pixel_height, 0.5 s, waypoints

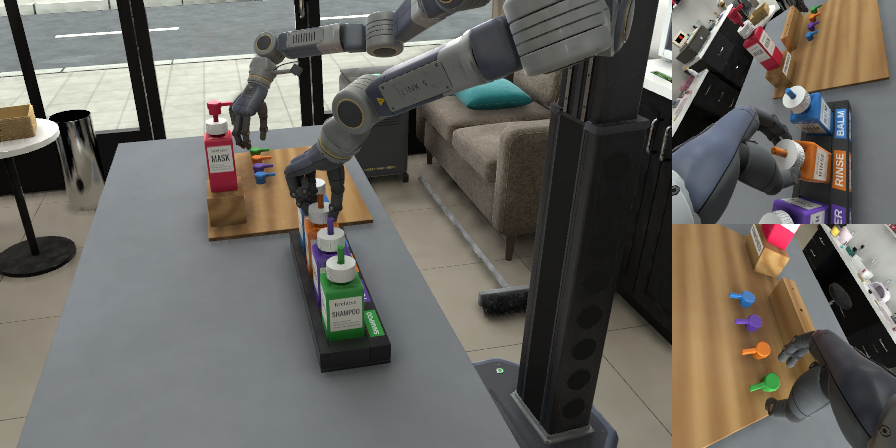R -229 570 1564, 0 100 0, -53 0 -85, 53, tips 15 13 124, 24 81 125, 6 81 125, -10 40 66, -22 39 59. L -41 479 966, 0 100 -1, 71 -1 -71, 34, tips 16 -22 124, 24 -71 125, 6 -71 125, -10 -41 57, -22 -41 52. Base. Camera 627, -2 46 89, 100 3 0

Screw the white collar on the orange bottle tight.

R253139057500499500500t500500500i500500500r500501500l501501499 L321209148500584499486t500480495i499510498m500509497r499497498l500499498 B500500500
